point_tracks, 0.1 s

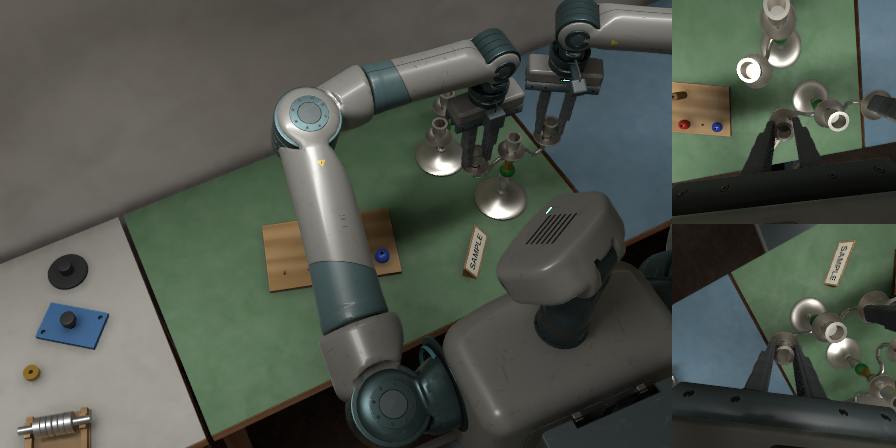R 414 -190 1540, 4 56 83, -99 -10 12, 29. L 266 -130 1508, 4 55 83, 93 -33 17, 29. Base. Camera 1388, -5 -55 -83
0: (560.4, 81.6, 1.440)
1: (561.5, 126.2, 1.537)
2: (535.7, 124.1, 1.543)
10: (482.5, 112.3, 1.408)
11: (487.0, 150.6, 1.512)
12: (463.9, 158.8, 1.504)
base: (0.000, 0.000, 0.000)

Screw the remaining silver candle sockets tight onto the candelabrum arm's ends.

0: (560.5, 81.5, 1.441)
1: (553.7, 127.1, 1.537)
2: (543.3, 123.1, 1.543)
10: (482.9, 112.6, 1.408)
11: (481.4, 154.8, 1.507)
12: (470.1, 155.0, 1.508)
